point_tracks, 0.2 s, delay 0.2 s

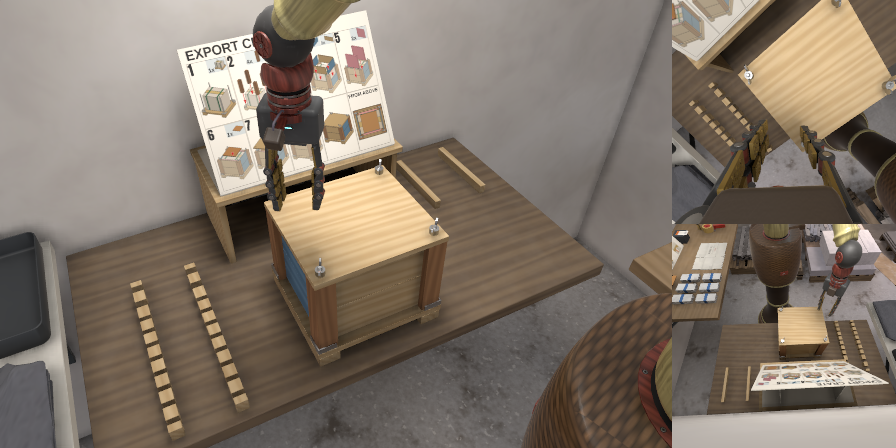R -64 -47 912, 2 74 68, 98 11 -14, 51. Base. Camera 917, -3 -74 -67
0: (291.6, 134.2, 0.831)
1: (276.1, 192.7, 0.917)
2: (317.5, 196.9, 0.907)
base: (0.000, 0.000, 0.000)

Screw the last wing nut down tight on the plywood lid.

0: (321.0, 153.4, 0.736)
1: (296.4, 216.8, 0.823)
2: (352.2, 222.5, 0.810)
